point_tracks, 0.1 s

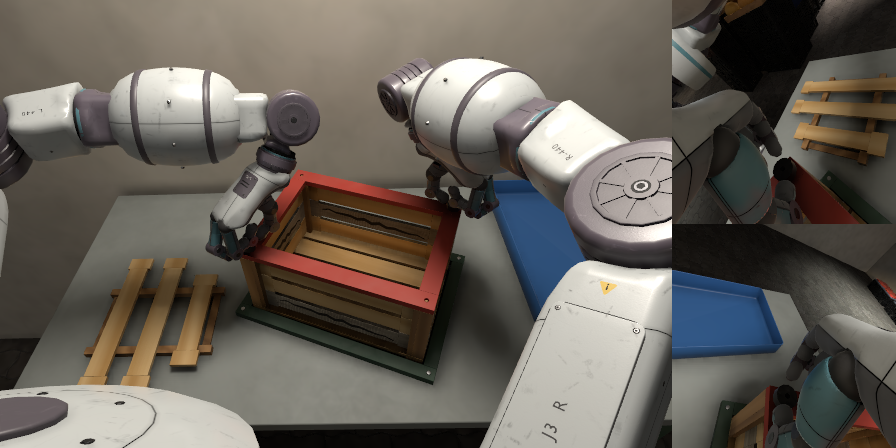R 232 -29 832, 3 70 71, 76 44 -47, 20, tips 24 30 133, 25 86 135, 8 54 93. L -155 42 775, 4 71 70, 69 -52 50, 20, tips 24 -30 133, 25 -86 135, 9 -54 93. Base. Camera 764, -3 -71 -71
0: (465.5, 158.2, 0.746)
1: (445.1, 203.9, 0.841)
2: (463.3, 212.5, 0.822)
3: (0.024, 0.030, 0.133)
4: (0.025, 0.086, 0.135)
5: (0.008, 0.054, 0.093)
10: (236.1, 196.1, 0.691)
11: (258.0, 240.3, 0.785)
12: (240.6, 252.4, 0.765)
13: (0.024, -0.030, 0.133)
14: (0.025, -0.086, 0.135)
15: (0.009, -0.054, 0.093)
base: (0.000, 0.000, 0.000)

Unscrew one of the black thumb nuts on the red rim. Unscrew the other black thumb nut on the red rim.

0: (465.2, 157.7, 0.747)
1: (444.9, 203.8, 0.841)
2: (462.9, 212.4, 0.822)
4: (0.026, 0.087, 0.136)
10: (235.6, 196.3, 0.690)
11: (257.5, 240.3, 0.785)
12: (239.9, 252.3, 0.765)
14: (0.025, -0.087, 0.135)
